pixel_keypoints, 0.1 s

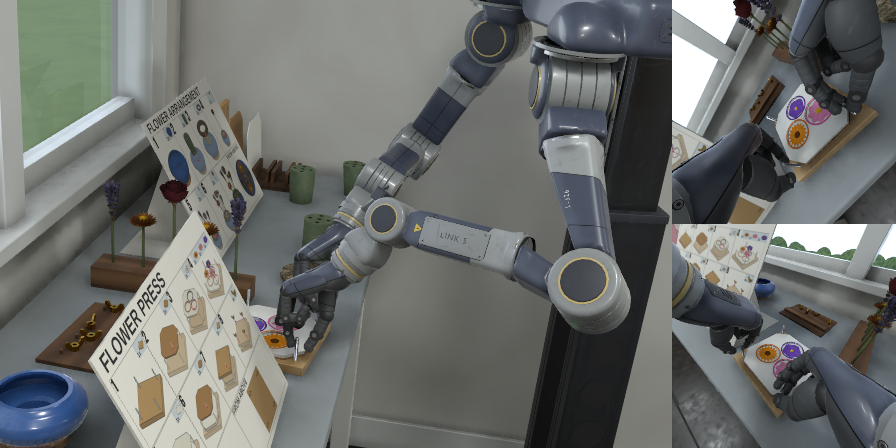R -25 133 1489, 3 99 -10, -97 1 -25, 3, tips 15 38 124, 24 56 125, 6 56 125, -10 40 66, -22 39 60. L -54 178 1374, -17 98 12, 95 19 -26, 4, tips 15 -33 124, 15 -61 126, 6 -44 74, -10 -41 66, -21 -39 60. Base. Camera 730, 9 -93 -37

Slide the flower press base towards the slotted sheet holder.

R483512500491619499480619500t500500500i499500499m501499500r500500500l500500500 L478560500471675500460671499t500500500i500502500m500500500r500500500l500501500 B500500500
